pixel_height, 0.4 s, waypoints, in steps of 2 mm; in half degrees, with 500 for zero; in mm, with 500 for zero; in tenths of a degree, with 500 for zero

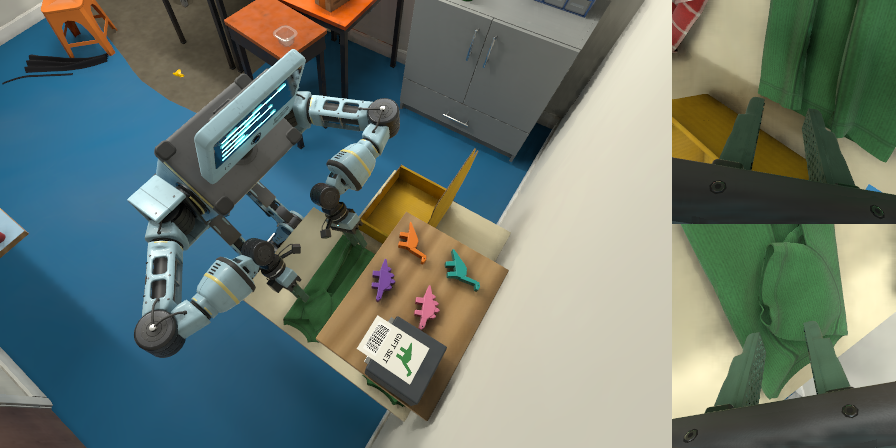R -144 1119 342, 49 80 -35, 64 -60 -48, 33. L 36 1122 517, 49 79 -37, -64 61 46, 33. Base. Camera 1936, -3 89 46, 100 3 0

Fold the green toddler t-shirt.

R304288420516500522500 L354226434516500521500
